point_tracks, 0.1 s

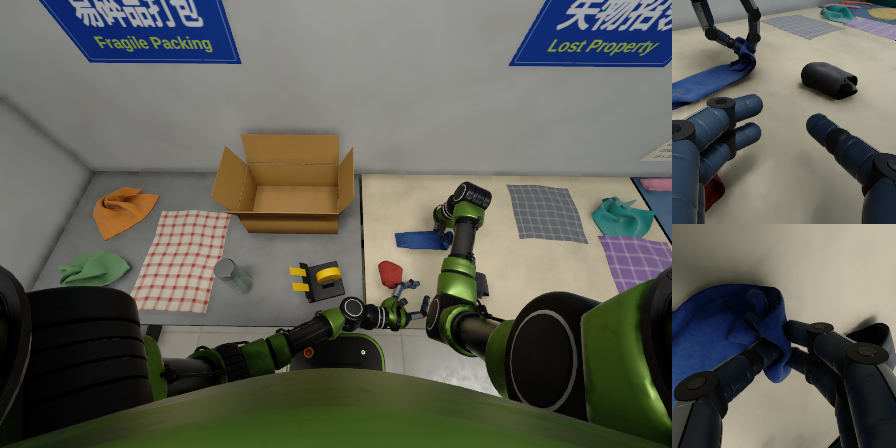R 396 51 933, 35 63 70, 76 25 -60, 0, tips 0 -11 147, 12 7 147, -12 6 149. L 256 211 818, 78 -40 48, 59 71 -38, 32, tips 0 25 146, 12 -24 147, -12 -24 147. Base. Head 0 62. Camera 1712, 0 -47 -88
0: (446.5, 215.4, 0.849)
1: (445.5, 236.8, 0.939)
2: (451.3, 238.4, 0.927)
3: (0.000, -0.011, 0.147)
4: (0.012, 0.007, 0.147)
5: (-0.012, 0.006, 0.149)
10: (392.0, 313.6, 0.761)
11: (424.6, 298.6, 0.809)
12: (412.6, 284.9, 0.828)
13: (0.000, 0.025, 0.146)
14: (0.012, -0.024, 0.147)
15: (-0.012, -0.024, 0.147)
base: (0.000, 0.000, 0.000)
head: (0.000, 1.084)

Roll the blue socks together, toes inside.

0: (439.1, 214.1, 0.858)
1: (443.1, 235.3, 0.942)
2: (448.9, 236.2, 0.929)
3: (0.000, -0.001, 0.143)
4: (0.012, 0.000, 0.144)
5: (-0.012, -0.005, 0.144)
10: (392.0, 313.7, 0.761)
11: (424.7, 298.7, 0.809)
12: (412.5, 284.9, 0.828)
13: (0.000, 0.026, 0.146)
15: (-0.012, -0.024, 0.146)
head: (0.003, 1.083)
